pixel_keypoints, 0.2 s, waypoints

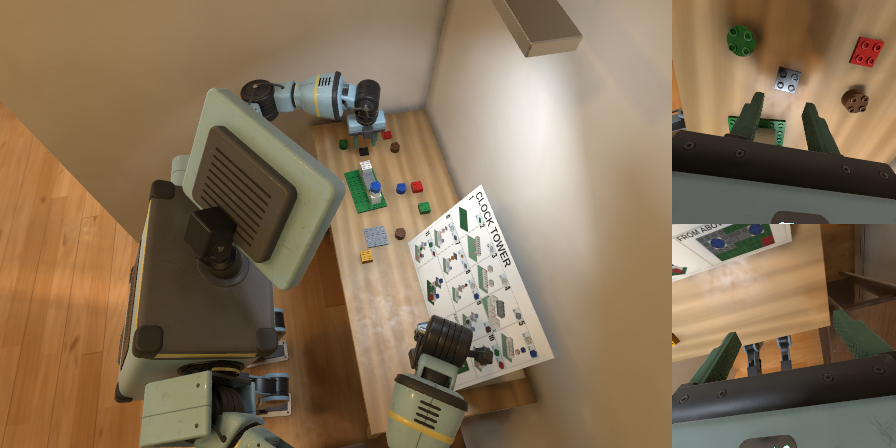R 188 297 875, 3 49 87, 13 86 -49, 110. L 93 -263 1357, 2 45 89, 99 -14 5, 46. Base. Camera 1116, -3 -50 -87

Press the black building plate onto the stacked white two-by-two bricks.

R599690500 L528340518537376515517380516 B500500500
